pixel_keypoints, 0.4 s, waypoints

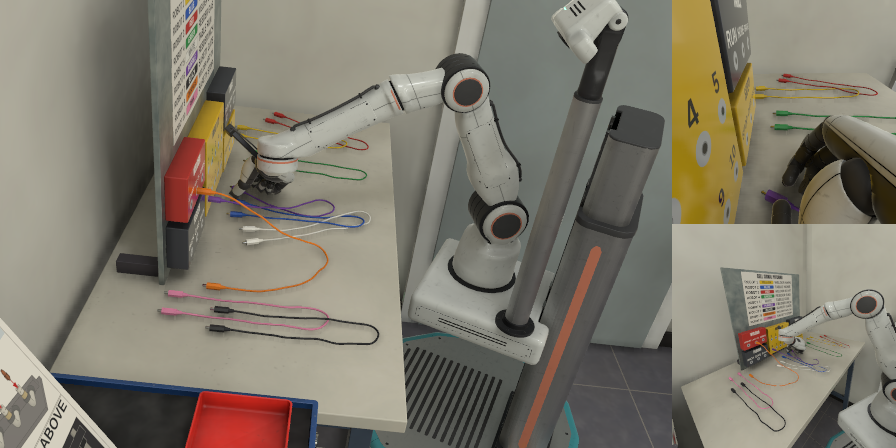R -239 -88 1750, -59 54 60, 38 -47 79, 8, tips 24 46 154, 25 88 156, 9 62 105, -14 57 94, -30 55 85. Base. Camera 918, 11 -83 -55

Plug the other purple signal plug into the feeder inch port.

R430406509402453507408444511t501500501i500500501m500500500r500500500l500501500 B500500500
